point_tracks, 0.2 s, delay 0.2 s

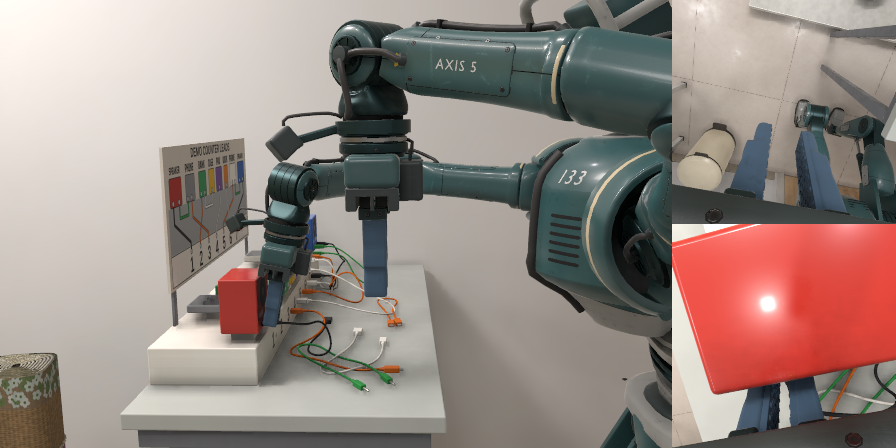R -99 144 1100, -17 97 15, 9 -14 99, 9. L 38 54 677, 3 99 14, 9 -15 99, 22. Base. Camera 392, -3 -99 -14
0: (283.1, 240.8, 1.082)
1: (269.1, 318.4, 1.086)
2: (272.5, 313.4, 1.114)
10: (372.5, 152.8, 0.660)
11: (375.9, 274.4, 0.697)
12: (374.3, 284.1, 0.656)
base: (0.000, 0.000, 0.000)

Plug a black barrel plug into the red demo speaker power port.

0: (282.8, 240.6, 1.082)
1: (268.5, 319.3, 1.081)
2: (273.4, 312.3, 1.120)
10: (372.9, 152.6, 0.660)
11: (376.2, 274.2, 0.697)
12: (374.7, 283.9, 0.657)
